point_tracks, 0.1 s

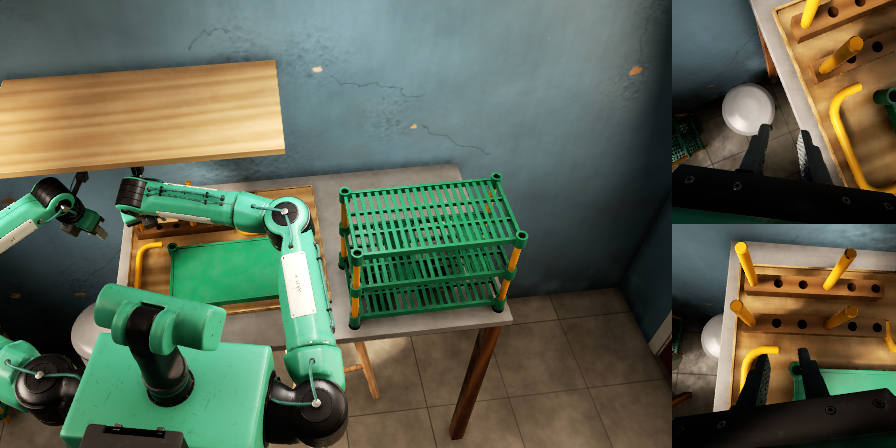R -466 -12 1647, -5 24 97, 94 -33 13, 32. L -621 21 1658, 14 40 91, 91 31 -27, 32. Base. Camera 1363, 0 -66 -75
0: (142.7, 205.6, 1.530)
1: (144.0, 221.5, 1.643)
2: (163.6, 215.0, 1.650)
10: (71.8, 211.9, 1.550)
11: (103.5, 234.4, 1.651)
12: (87.4, 228.1, 1.665)
base: (0.000, 0.000, 0.000)

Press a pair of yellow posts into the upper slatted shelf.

0: (154.4, 191.3, 1.571)
1: (151.7, 208.7, 1.680)
2: (170.5, 201.2, 1.691)
10: (84.1, 197.1, 1.568)
11: (115.1, 217.5, 1.673)
12: (98.4, 212.0, 1.686)
